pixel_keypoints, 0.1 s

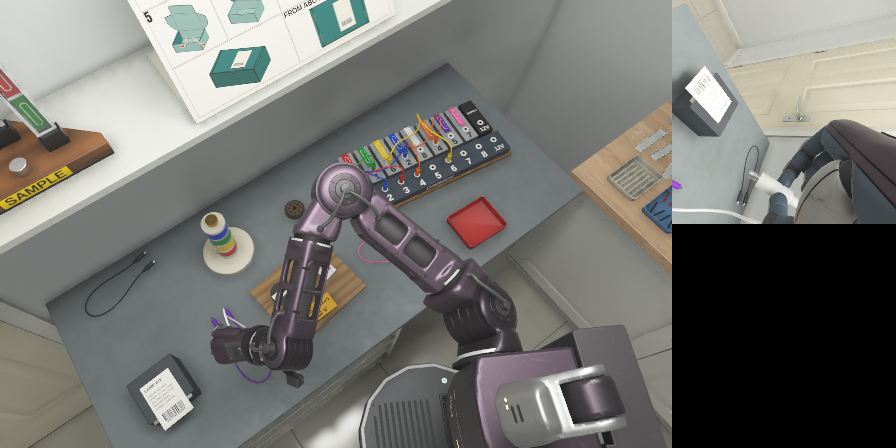R -196 213 931, -19 -15 97, -93 33 -13, 1, tips 15 28 90, 16 45 92, 6 38 53, -9 36 47, -19 36 43. Base. Camera 1261, -2 -42 -91

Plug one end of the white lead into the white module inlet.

R393719433397653433388657434t503524484i506477479m500500500r500499501l500500500 B500500500
